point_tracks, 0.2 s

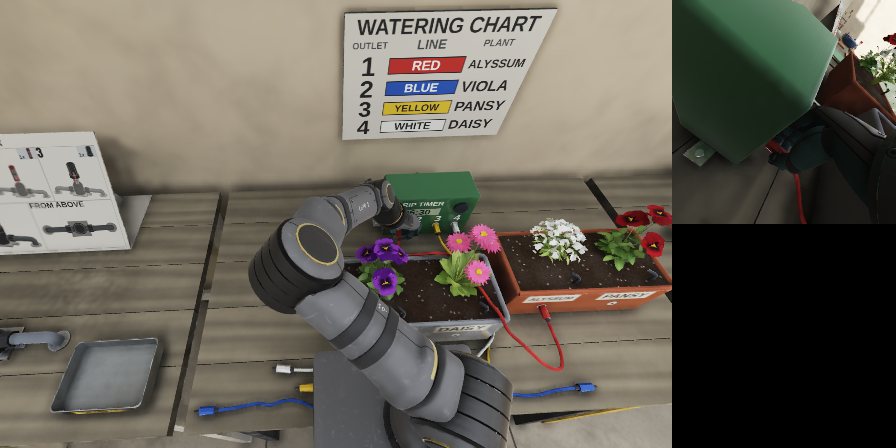R 163 27 816, -11 48 87, 99 2 11, 10, tips 12 27 104, 19 50 105, 5 49 105. Base. Head -3 53. Camera 1558, 0 -60 -80
0: (413.4, 209.3, 0.712)
1: (392.7, 233.2, 0.815)
2: (404.0, 233.5, 0.818)
3: (0.012, 0.027, 0.104)
4: (0.019, 0.050, 0.105)
5: (0.005, 0.049, 0.105)
base: (0.000, 0.000, 0.000)
head: (-0.050, 0.932)

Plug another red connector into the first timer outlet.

0: (413.1, 208.4, 0.713)
1: (394.3, 232.5, 0.816)
2: (401.9, 232.6, 0.818)
3: (0.012, 0.042, 0.099)
4: (0.018, 0.043, 0.103)
5: (0.005, 0.042, 0.102)
